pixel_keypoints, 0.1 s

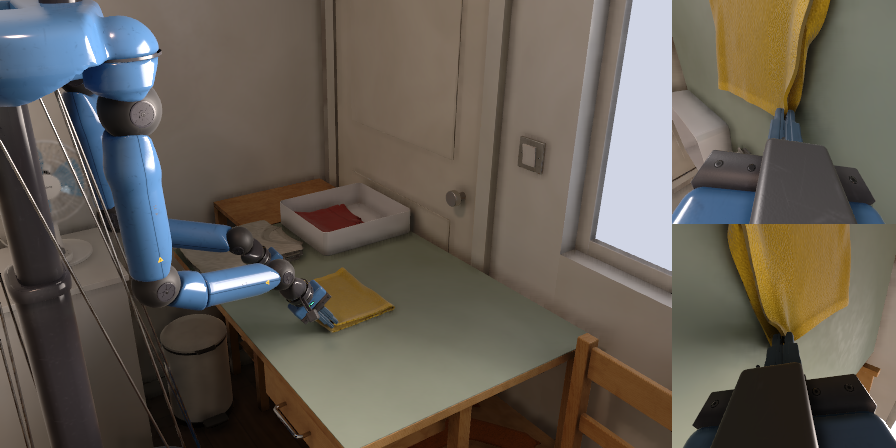R -14 250 1698, 54 58 61, 68 -73 8, 4. L -136 174 1872, 54 58 61, -68 73 -9, 3. Base. Camera 949, -2 -91 -41

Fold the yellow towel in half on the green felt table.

R467607500487653499500632501 L426555500446599499458580501 B500500500
